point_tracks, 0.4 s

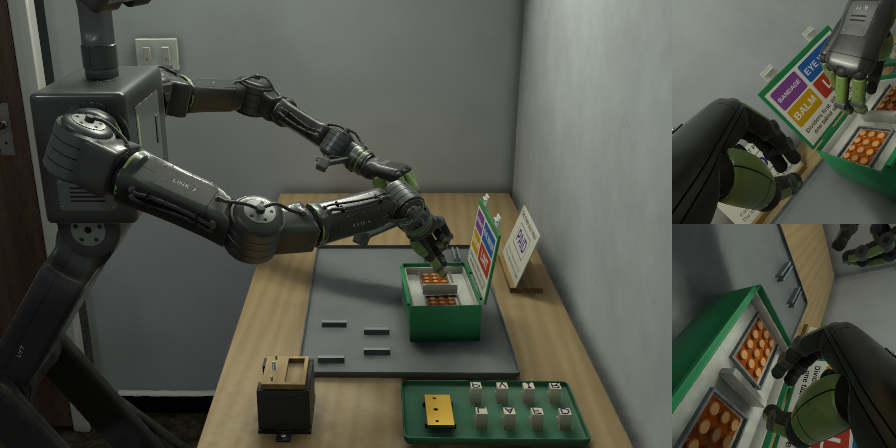R 208 87 1629, 53 79 30, 0 -35 94, 26, tips 15 28 123, 24 68 125, 7 69 125, -10 40 66, -21 39 59. L 152 -29 1770, 43 90 5, -71 30 64, 6, tips 15 -36 125, 24 -57 125, 6 -57 125, -10 -40 66, -22 -39 59. Base. Camera 778, -2 -93 -35
0: (409.1, 218.9, 1.593)
1: (440.7, 271.4, 1.608)
2: (437.9, 262.1, 1.651)
3: (0.015, 0.028, 0.123)
4: (0.024, 0.068, 0.125)
5: (0.007, 0.069, 0.125)
6: (-0.010, 0.040, 0.066)
7: (-0.021, 0.039, 0.059)
10: (381.4, 159.8, 1.764)
11: (400.4, 211.7, 1.779)
12: (409.5, 207.9, 1.762)
13: (0.015, -0.036, 0.125)
14: (0.024, -0.057, 0.125)
15: (0.006, -0.057, 0.125)
16: (-0.010, -0.040, 0.066)
17: (-0.022, -0.039, 0.059)
base: (0.000, 0.000, 0.000)

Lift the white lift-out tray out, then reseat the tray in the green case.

0: (409.5, 219.2, 1.595)
1: (441.3, 272.1, 1.607)
2: (438.1, 261.8, 1.655)
3: (0.015, 0.024, 0.124)
4: (0.024, 0.070, 0.125)
5: (0.007, 0.070, 0.125)
7: (-0.021, 0.039, 0.060)
10: (381.5, 159.5, 1.763)
11: (400.5, 211.4, 1.778)
12: (409.6, 207.7, 1.761)
14: (0.023, -0.057, 0.126)
17: (-0.021, -0.039, 0.059)
